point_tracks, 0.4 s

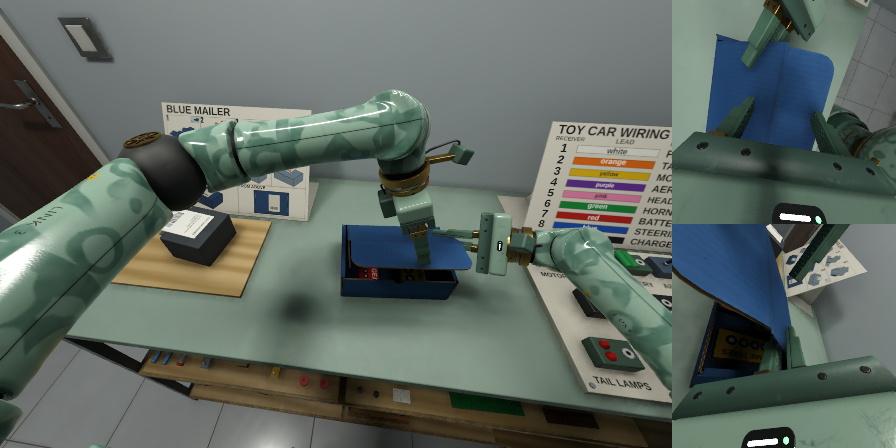R 214 28 518, -85 -8 52, 1 -99 -14, 8. L 146 26 441, 34 71 62, -3 67 -75, 79. Base. Head 8 46. Camera 1320, 0 -70 -72
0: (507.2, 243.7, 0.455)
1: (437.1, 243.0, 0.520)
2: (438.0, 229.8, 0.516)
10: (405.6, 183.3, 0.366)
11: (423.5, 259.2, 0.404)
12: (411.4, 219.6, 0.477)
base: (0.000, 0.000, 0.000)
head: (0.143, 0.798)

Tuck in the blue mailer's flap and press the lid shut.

0: (507.7, 242.5, 0.454)
1: (437.4, 241.3, 0.518)
2: (438.5, 228.6, 0.515)
10: (400.9, 203.6, 0.392)
11: (415.1, 269.4, 0.445)
12: (406.3, 221.8, 0.513)
